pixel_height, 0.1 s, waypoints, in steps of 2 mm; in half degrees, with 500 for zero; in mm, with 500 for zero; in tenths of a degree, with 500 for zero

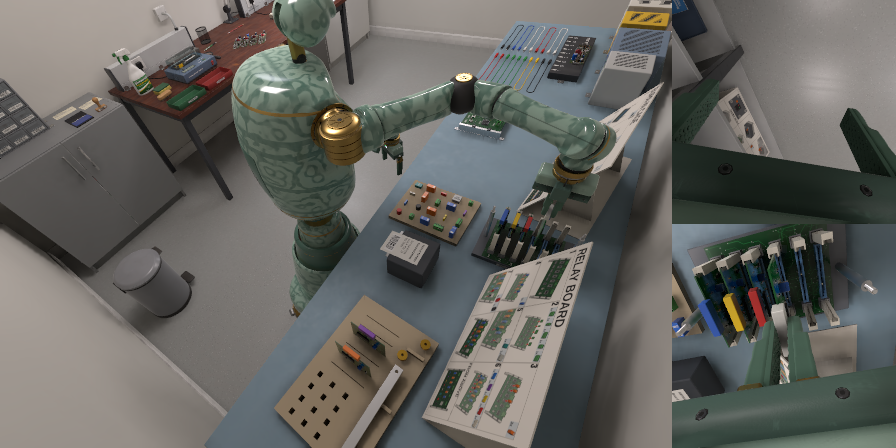R 424 684 542, 0 100 0, 84 0 -55, 9. L 96 991 1122, 0 100 0, -43 0 90, 110. Base. Camera 1697, -12 77 63, 99 15 0

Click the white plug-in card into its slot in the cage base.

R548211503500501501491 L391163353 B500500499
